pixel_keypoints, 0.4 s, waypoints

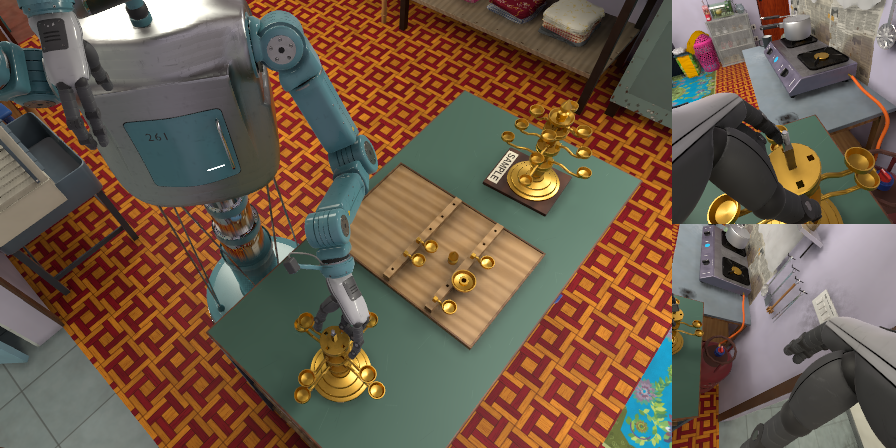R -345 -168 712, 6 54 84, 15 83 -54, 96, tips 15 -12 123, 21 106 124, 4 106 125. L 0 223 931, -29 80 52, -77 -52 38, 48, tips 15 -3 124, 15 -89 126, 7 -44 67. Base. Camera 1939, -7 -54 -84

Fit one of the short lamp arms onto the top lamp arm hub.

R223226500 L521595493487647496517681493t500500500i500499500m500500506
